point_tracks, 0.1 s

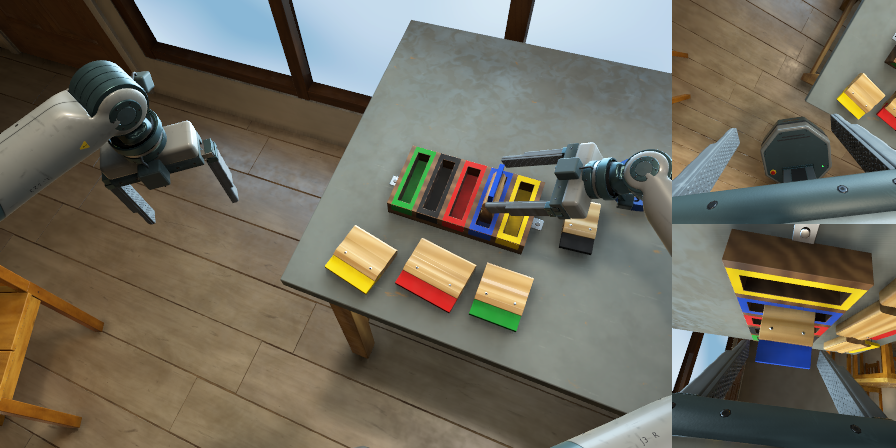R 315 -75 1036, -68 -1 73, -40 84 -36, 95. L -233 -32 876, 14 45 88, 97 -25 -2, 128. Camera 1837, -14 -45 -88
0: (563.4, 180.3, 0.948)
1: (509.5, 159.0, 1.057)
2: (491.9, 208.6, 1.015)
10: (158.0, 161.8, 0.771)
11: (234.1, 191.2, 0.875)
12: (145.5, 214.4, 0.878)

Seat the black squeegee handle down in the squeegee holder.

0: (571.3, 178.8, 0.935)
1: (516.0, 157.3, 1.044)
2: (498.4, 207.5, 1.002)
10: (157.8, 162.0, 0.771)
11: (234.0, 191.2, 0.875)
12: (145.5, 214.5, 0.878)
